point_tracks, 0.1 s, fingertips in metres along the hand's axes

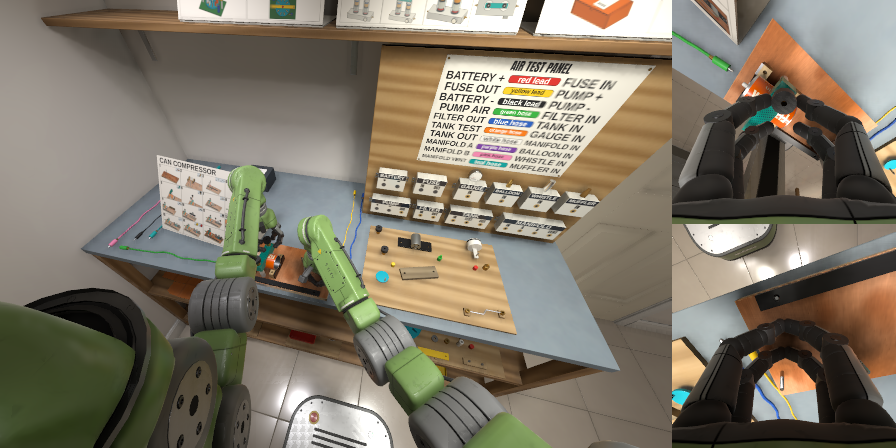R -54 188 792, -1 67 74, -87 -36 32, 0, tips 19 -4 145, 18 5 145, -18 5 145, -18 -4 145. L -227 63 779, 0 67 74, 91 -30 28, 24, tips 18 20 147, 18 -21 147, -18 -20 146, -18 20 147. Base. Camera 745, 0 -67 -74
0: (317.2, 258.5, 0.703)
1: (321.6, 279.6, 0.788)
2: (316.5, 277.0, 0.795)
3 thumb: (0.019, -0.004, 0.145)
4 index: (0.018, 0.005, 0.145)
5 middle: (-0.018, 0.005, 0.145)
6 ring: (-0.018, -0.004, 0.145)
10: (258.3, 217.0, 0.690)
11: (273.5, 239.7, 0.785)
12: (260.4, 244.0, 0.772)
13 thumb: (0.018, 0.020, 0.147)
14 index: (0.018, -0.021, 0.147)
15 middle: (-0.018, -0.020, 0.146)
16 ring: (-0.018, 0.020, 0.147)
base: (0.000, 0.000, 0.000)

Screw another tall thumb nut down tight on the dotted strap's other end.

0: (317.6, 261.0, 0.711)
1: (322.2, 281.6, 0.796)
2: (317.2, 279.1, 0.803)
3 thumb: (0.019, 0.022, 0.129)
4 index: (0.018, -0.030, 0.119)
5 middle: (-0.018, -0.029, 0.120)
6 ring: (-0.018, 0.030, 0.119)
10: (257.8, 217.0, 0.691)
11: (270.8, 240.6, 0.783)
12: (262.2, 243.0, 0.776)
13 thumb: (0.018, 0.016, 0.146)
14 index: (0.018, -0.017, 0.146)
15 middle: (-0.018, -0.015, 0.146)
16 ring: (-0.018, 0.015, 0.146)
